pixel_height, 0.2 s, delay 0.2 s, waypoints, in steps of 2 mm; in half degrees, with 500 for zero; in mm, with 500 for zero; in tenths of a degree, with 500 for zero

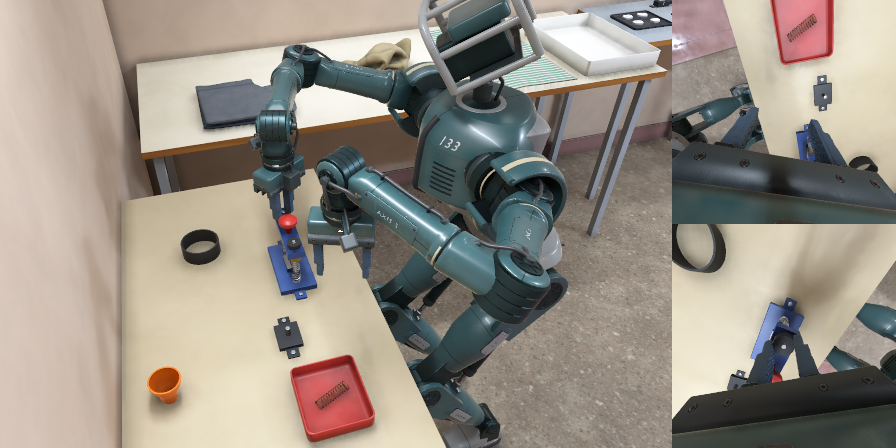R -125 763 983, 1 100 0, 61 0 80, 27. L 3 701 734, 1 100 0, -99 1 11, 69. Base. Camera 1691, -1 63 77, 100 1 0

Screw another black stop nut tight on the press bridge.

R282209464501599500487 L342267495500500501500 B501499500
